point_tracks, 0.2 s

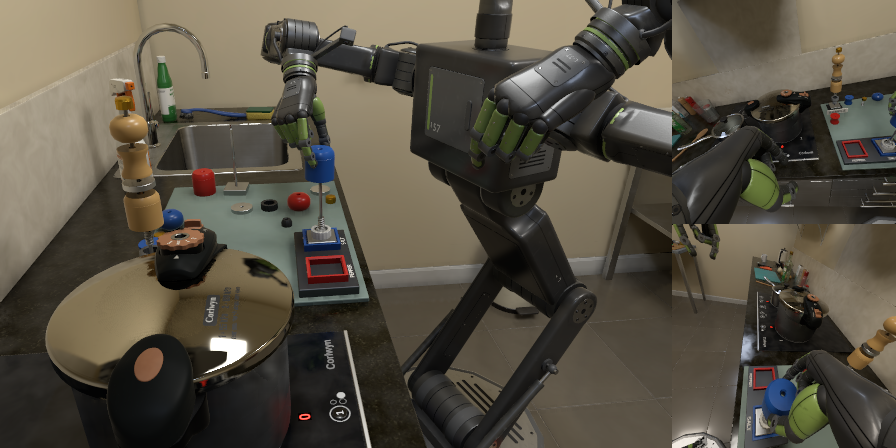R -29 -122 900, 33 89 31, -37 42 -83, 30, tips 14 16 124, 15 77 125, 7 45 63, -10 43 56, -22 42 51. L 183 -79 588, -17 68 71, 90 -19 40, 14, tips 15 -27 124, 15 -67 126, 6 -43 74, -10 -40 66, -22 -39 60. Base. Camera 487, 0 -90 -44
0: (294.1, 87.3, 0.863)
1: (324.1, 149.2, 0.920)
2: (312.7, 158.0, 0.879)
3: (0.014, 0.016, 0.124)
4: (0.015, 0.077, 0.125)
5: (0.007, 0.045, 0.063)
6: (-0.010, 0.043, 0.056)
7: (-0.022, 0.042, 0.051)
10: (541.8, 60.0, 0.503)
11: (504.8, 152.6, 0.595)
12: (482.3, 156.6, 0.582)
13: (0.015, -0.027, 0.124)
14: (0.015, -0.067, 0.126)
15: (0.006, -0.043, 0.074)
16: (-0.010, -0.040, 0.066)
17: (-0.022, -0.039, 0.060)
base: (0.000, 0.000, 0.000)

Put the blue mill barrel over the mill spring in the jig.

0: (294.3, 92.6, 0.867)
1: (322.5, 155.3, 0.918)
2: (314.6, 161.6, 0.889)
3: (0.016, 0.045, 0.117)
4: (0.019, 0.048, 0.118)
5: (0.007, 0.046, 0.063)
10: (541.9, 59.9, 0.503)
11: (505.1, 152.5, 0.595)
12: (482.3, 156.6, 0.582)
13: (0.015, -0.026, 0.124)
16: (-0.010, -0.040, 0.065)
17: (-0.021, -0.039, 0.060)
